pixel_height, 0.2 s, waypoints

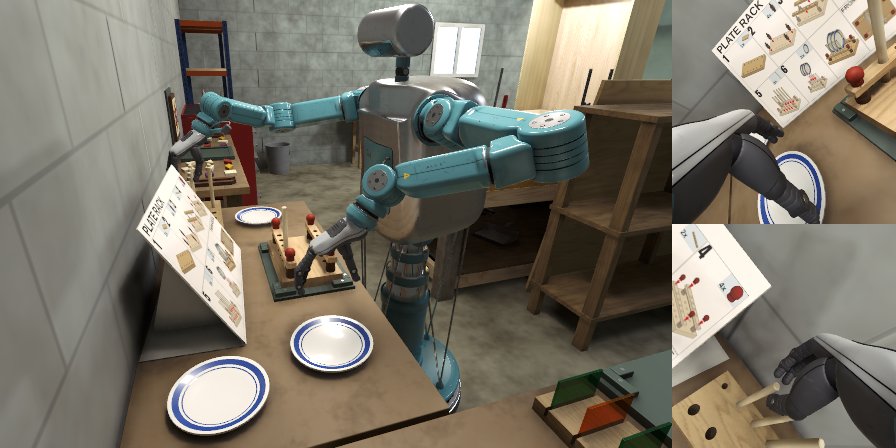R -424 322 1081, 0 100 0, -86 0 -51, 24, tips 15 27 124, 23 66 126, 6 66 125. L -10 411 671, 0 100 0, 95 0 32, 96, tips 15 12 123, 21 -106 124, 4 -106 125. Base. Camera 516, 0 39 92, 100 -1 0

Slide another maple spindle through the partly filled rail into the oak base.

R188183178t500500500i501500500m500500500 L328280105 B500500500
